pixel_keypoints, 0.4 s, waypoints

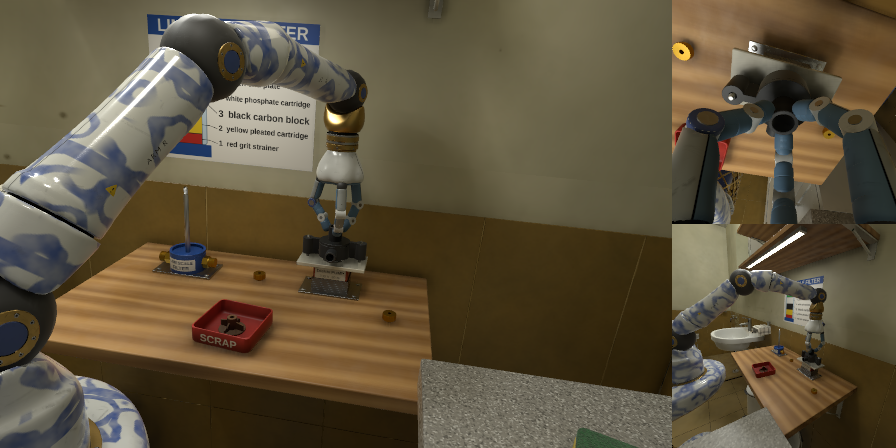R 0 5 873, -7 95 31, 91 19 -37, 20, tips 0 -18 145, 15 8 145, -17 9 145. Base. Camera 414, 7 -95 -32

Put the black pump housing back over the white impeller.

R504418503493507500505510507t500516492i479489487m521488487 B500500500
